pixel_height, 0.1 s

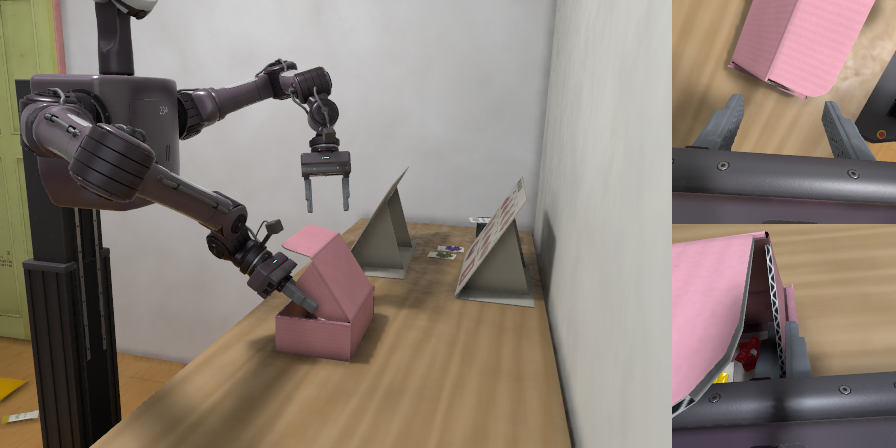R -40 399 1025, 80 56 -22, -28 2 -96, 2. L -14 250 1247, 7 95 -30, -100 6 -7, 70. Base. Camera 503, 0 23 97, 100 -2 0

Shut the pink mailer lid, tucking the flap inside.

R311305102500500500498 L324208255509527498500
